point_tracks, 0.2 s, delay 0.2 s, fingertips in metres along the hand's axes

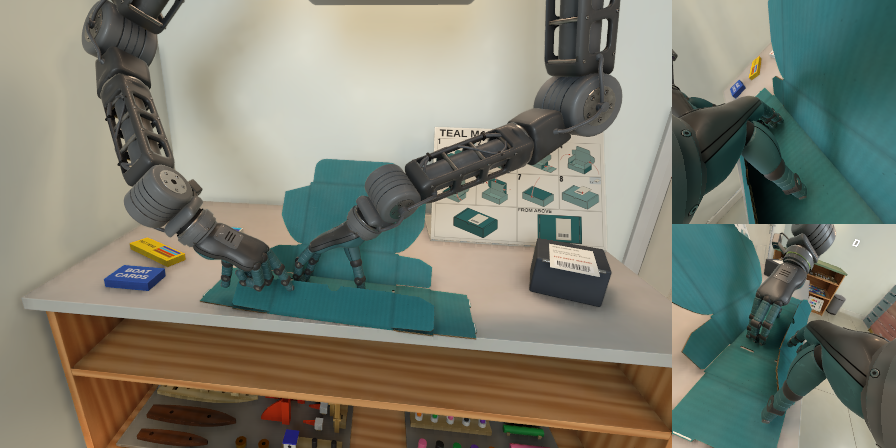R -143 108 681, 9 79 61, 98 4 -19, 74, tips 15 -12 123, 17 109 122, 6 44 74, -10 41 66. L -7 112 736, -4 94 34, 93 16 -34, 96, tips 15 12 123, 21 -105 124, 4 -106 125, -13 -107 122. Base. Camera 387, 2 -93 -36
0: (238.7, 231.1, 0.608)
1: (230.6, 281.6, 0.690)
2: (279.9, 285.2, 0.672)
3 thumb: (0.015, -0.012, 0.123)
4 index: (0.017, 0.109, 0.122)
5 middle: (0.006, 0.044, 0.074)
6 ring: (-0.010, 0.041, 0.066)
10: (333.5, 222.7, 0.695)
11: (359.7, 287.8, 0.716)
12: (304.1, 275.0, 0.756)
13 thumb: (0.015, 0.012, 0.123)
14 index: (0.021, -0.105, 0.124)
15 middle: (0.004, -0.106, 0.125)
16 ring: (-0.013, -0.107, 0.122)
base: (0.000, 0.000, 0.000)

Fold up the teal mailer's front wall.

0: (234.3, 226.7, 0.590)
1: (227.5, 278.4, 0.672)
2: (273.7, 282.3, 0.657)
4 index: (0.018, 0.092, 0.127)
10: (333.7, 226.7, 0.697)
11: (362.3, 290.8, 0.716)
12: (306.4, 280.0, 0.756)
14 index: (0.021, -0.105, 0.125)
15 middle: (0.001, -0.098, 0.127)
